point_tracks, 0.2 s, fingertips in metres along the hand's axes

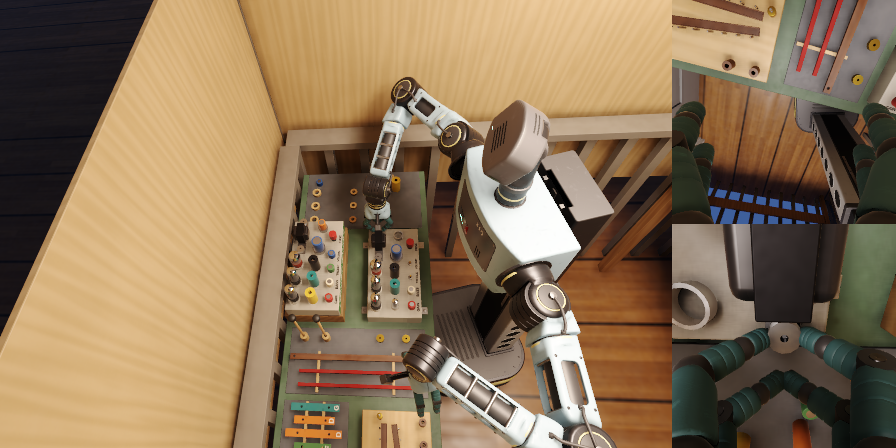R 147 2 1489, 12 51 85, -99 5 11, 17, tips 18 -16 130, 19 17 130, -19 5 126, -19 -5 126. L 196 365 995, 12 51 85, -19 -83 53, 112, tips 19 66 131, 19 -66 131, -19 -66 131, -19 66 131. Base. Camera 2176, -12 -51 -85
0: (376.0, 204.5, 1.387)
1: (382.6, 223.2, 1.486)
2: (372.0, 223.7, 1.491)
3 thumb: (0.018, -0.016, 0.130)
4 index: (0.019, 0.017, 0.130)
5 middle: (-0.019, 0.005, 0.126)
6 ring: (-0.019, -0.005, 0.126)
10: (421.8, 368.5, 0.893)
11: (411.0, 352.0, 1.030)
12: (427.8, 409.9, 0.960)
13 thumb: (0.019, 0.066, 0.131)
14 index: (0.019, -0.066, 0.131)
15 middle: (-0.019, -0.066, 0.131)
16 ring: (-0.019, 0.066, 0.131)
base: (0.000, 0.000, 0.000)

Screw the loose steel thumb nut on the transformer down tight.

0: (377.1, 204.6, 1.386)
1: (381.3, 224.0, 1.486)
2: (375.2, 223.2, 1.490)
3 thumb: (0.019, 0.017, 0.110)
4 index: (0.019, -0.029, 0.093)
5 middle: (-0.019, -0.029, 0.096)
6 ring: (-0.019, 0.029, 0.097)
10: (421.9, 368.4, 0.893)
11: (411.1, 352.0, 1.030)
12: (427.9, 409.8, 0.960)
